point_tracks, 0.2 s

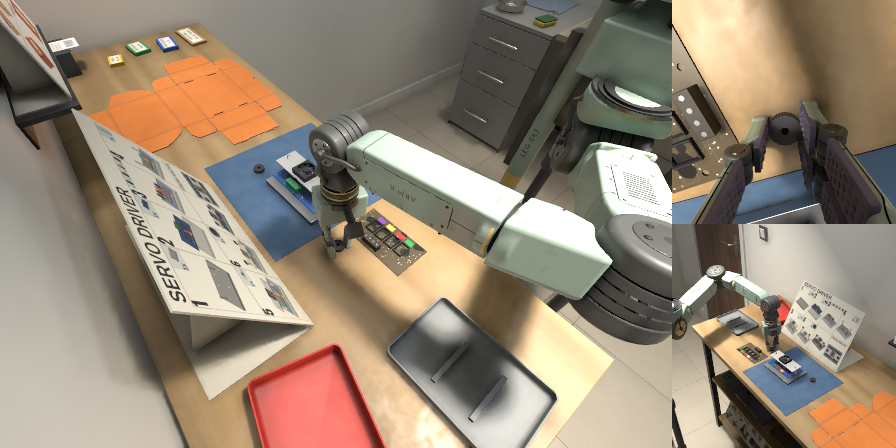R 5 36 670, 0 62 78, -95 25 -21, 24. Base. Camera 564, 1 -62 -78
0: (338.4, 200.4, 0.576)
1: (347.9, 238.4, 0.674)
2: (327.2, 244.1, 0.665)
base: (0.000, 0.000, 0.000)

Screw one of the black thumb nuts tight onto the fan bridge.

0: (338.7, 193.7, 0.563)
1: (347.5, 233.6, 0.661)
2: (327.9, 238.9, 0.653)
